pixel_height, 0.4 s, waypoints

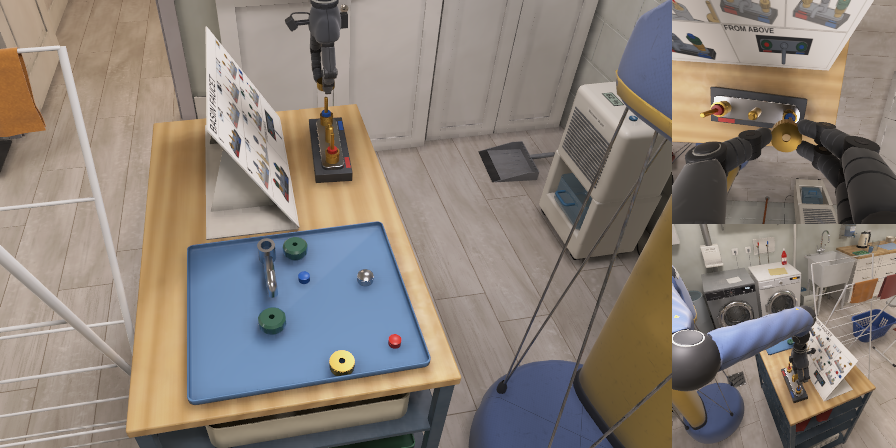R -23 673 1201, 0 100 0, -17 0 99, 31, tips 0 -27 176, 15 27 178, -15 27 178. Camera 837, 0 69 73, 100 0 0

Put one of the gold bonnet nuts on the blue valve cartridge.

R325080154501494501485t500511496i500491497m500493498
